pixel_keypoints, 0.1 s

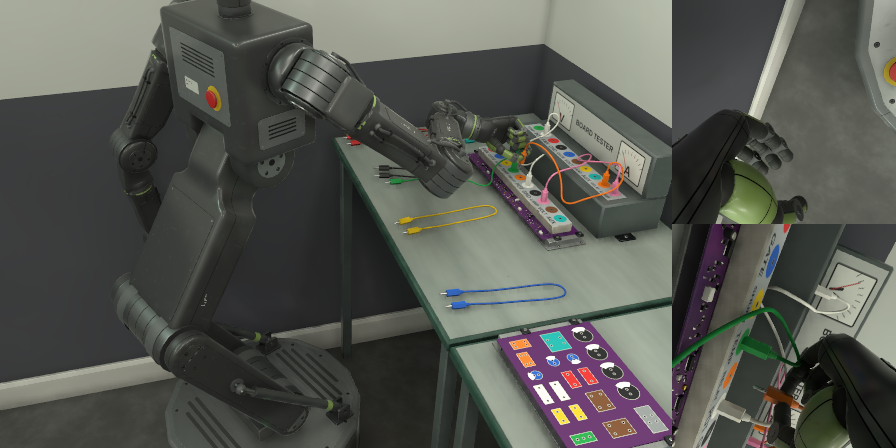R 447 -155 1617, 69 63 -35, 68 -41 61, 1, tips 18 34 106, 19 56 107, 7 45 63, -10 43 56, -22 41 51. L -512 244 1859, -32 92 -20, 5 -20 -98, 36, tips 15 -21 124, 21 -72 126, 4 -73 125, -12 -73 122, -27 -75 109. Base. Camera 1668, -1 -83 -55

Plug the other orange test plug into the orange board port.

R650355500688402501691398498t501510494i502489494m500500500r500500500l500500500 L326572500307633498311635502t500500500i500500500m500499500r500500500l500499500 B500500500
